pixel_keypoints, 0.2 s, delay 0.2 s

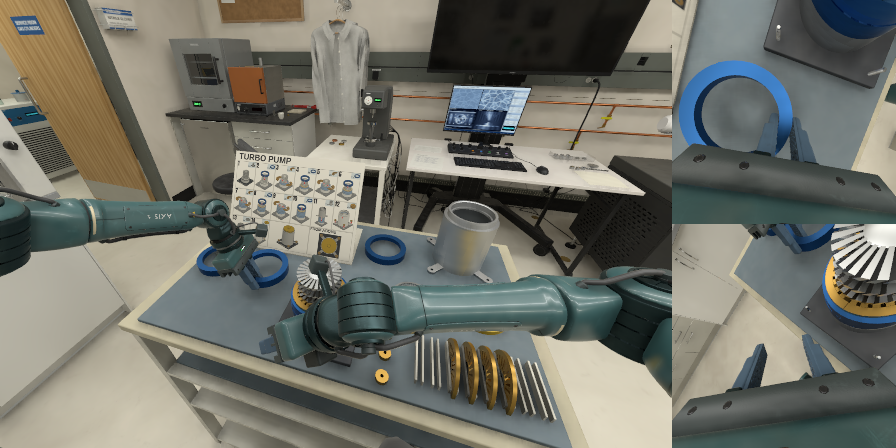R -90 194 428, -59 46 67, 74 -4 68, 50. L -204 146 653, 32 81 50, -17 56 -81, 17. Base. Head 11 34. Camera 548, 0 -82 -57

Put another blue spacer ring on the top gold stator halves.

R435631645407671656439640630 L362557413382627408390618385 B500500500
